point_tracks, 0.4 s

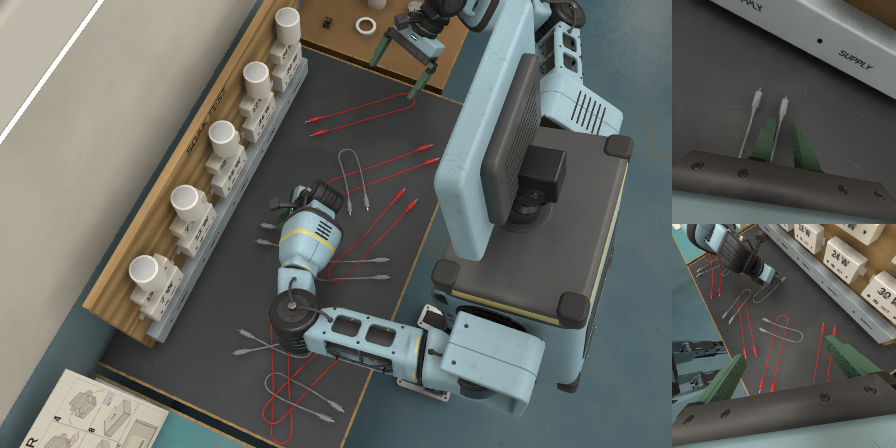R 131 -333 1370, -46 68 56, -69 -68 26, 110. L -134 -6 1502, -51 22 83, 16 -92 35, 24. Base. Camera 1446, 1 -36 -93
0: (421.5, 30.6, 1.303)
1: (413.4, 94.1, 1.354)
2: (372.5, 58.8, 1.387)
10: (303.5, 208.6, 1.403)
11: (282.7, 212.4, 1.510)
12: (279.4, 228.5, 1.495)
base: (0.000, 0.000, 0.000)

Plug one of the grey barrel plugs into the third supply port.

0: (421.5, 30.6, 1.303)
1: (413.4, 94.2, 1.354)
2: (372.5, 58.8, 1.387)
10: (297.9, 209.1, 1.411)
11: (277.8, 213.0, 1.518)
12: (274.5, 229.1, 1.503)
